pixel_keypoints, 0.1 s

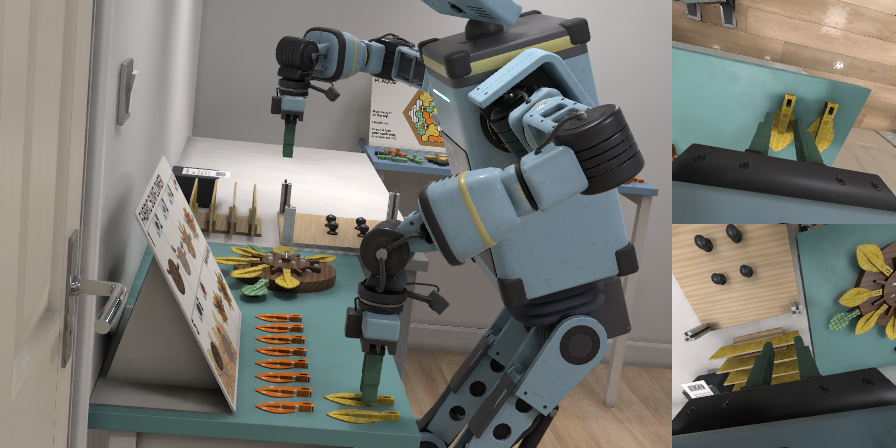R -104 -159 2351, -11 97 23, 7 23 -97, 28. L 47 234 1542, -12 97 23, 4 23 -97, 28. Base. Camera 587, 11 -97 -22

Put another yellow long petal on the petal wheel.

R457307500 L543627501533757501531737501 B500500500
